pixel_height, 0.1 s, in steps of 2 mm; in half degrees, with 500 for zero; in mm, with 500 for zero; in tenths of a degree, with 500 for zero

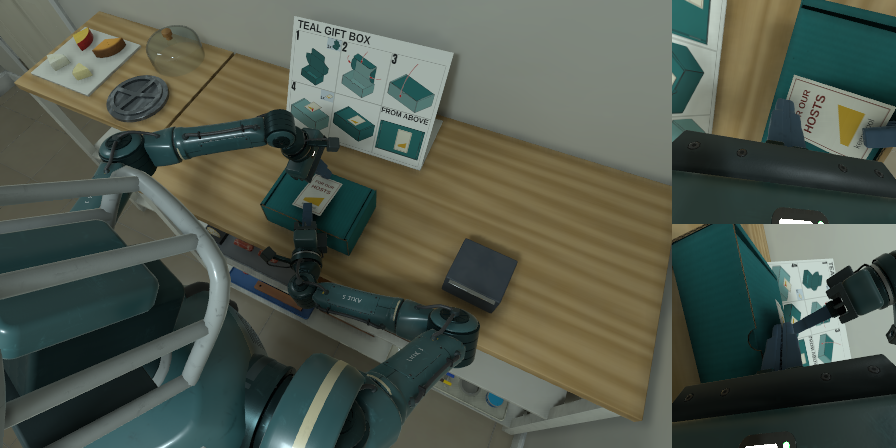R -131 820 509, -2 9 100, 6 -99 9, 0. L -89 810 603, 35 93 14, -38 27 -89, 0. Base. Camera 1778, -7 87 49, 100 8 0

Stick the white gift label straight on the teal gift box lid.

R307209477500500500500 L325175478500500500500 B500500500
